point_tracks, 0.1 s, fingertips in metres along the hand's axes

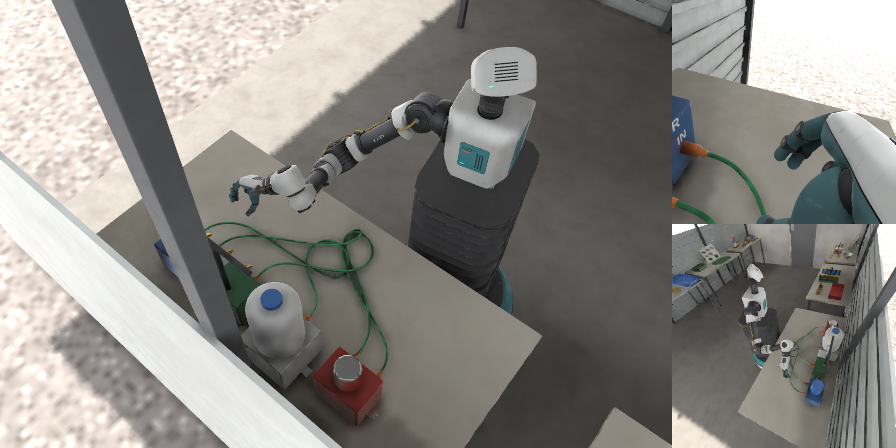R -290 -58 1846, -40 69 61, -67 -67 31, 52, tips 15 14 124, 24 80 126, 6 81 126, -10 40 64, -21 39 59. Base. Camera 1608, -2 -58 -81
0: (253.3, 175.5, 1.773)
1: (248.1, 211.8, 1.835)
2: (233.6, 196.4, 1.857)
3 thumb: (0.015, 0.014, 0.124)
4 index: (0.024, 0.080, 0.126)
5 middle: (0.006, 0.081, 0.126)
6 ring: (-0.010, 0.040, 0.064)
7 little: (-0.021, 0.039, 0.059)
base: (0.000, 0.000, 0.000)

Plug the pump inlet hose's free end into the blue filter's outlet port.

0: (254.2, 162.9, 1.742)
1: (249.2, 200.3, 1.804)
2: (234.4, 184.8, 1.826)
3 thumb: (0.015, 0.013, 0.125)
6 ring: (-0.010, 0.040, 0.066)
7 little: (-0.021, 0.039, 0.060)
